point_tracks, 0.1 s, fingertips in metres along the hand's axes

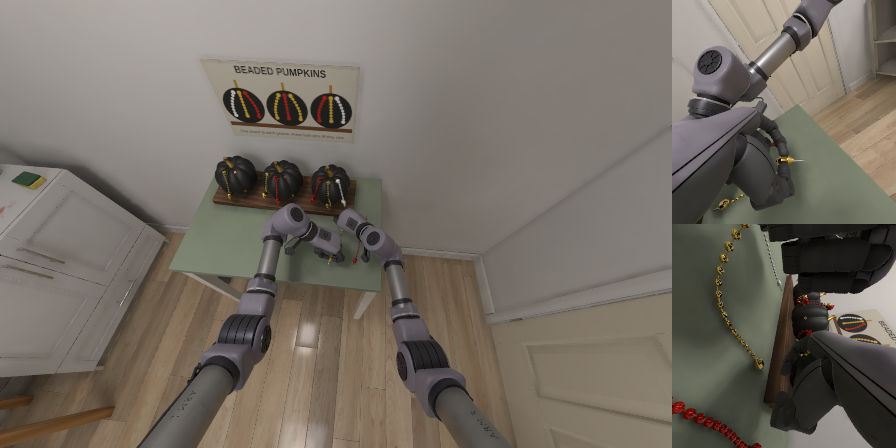R 50 -17 859, 12 -24 96, -92 -38 2, 11, tips 15 28 108, 23 65 110, 5 43 74, -11 40 66, -27 38 59. L -15 121 773, 9 60 80, -98 -7 17, 1, tips 15 -34 108, 22 -55 109, 5 -45 63, -12 -43 55, -28 -40 51. Base. Head 0 60. Camera 1592, 0 -50 -87
0: (345.7, 226.6, 0.743)
1: (351.9, 220.1, 0.858)
2: (344.3, 217.0, 0.859)
3 thumb: (0.015, 0.028, 0.108)
4 index: (0.023, 0.065, 0.110)
5 middle: (0.005, 0.043, 0.074)
6 ring: (-0.011, 0.040, 0.066)
7 little: (-0.027, 0.038, 0.059)
10: (326.4, 239.3, 0.677)
11: (327.7, 257.9, 0.774)
12: (333.7, 258.5, 0.771)
13 thumb: (0.015, -0.034, 0.108)
14 index: (0.022, -0.055, 0.109)
15 middle: (0.005, -0.045, 0.063)
16 ring: (-0.012, -0.043, 0.055)
17 little: (-0.028, -0.040, 0.051)
base: (0.000, 0.000, 0.000)
head: (0.002, 1.046)

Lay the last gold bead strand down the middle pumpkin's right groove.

0: (343.6, 228.0, 0.742)
1: (350.1, 221.1, 0.857)
2: (342.5, 218.0, 0.858)
3 thumb: (0.015, 0.028, 0.109)
4 index: (0.022, 0.065, 0.110)
5 middle: (0.005, 0.043, 0.075)
10: (323.4, 242.6, 0.670)
11: (327.6, 257.3, 0.774)
12: (333.2, 258.2, 0.769)
13 thumb: (0.016, -0.039, 0.106)
14 index: (0.022, -0.050, 0.106)
17 little: (-0.027, -0.039, 0.051)
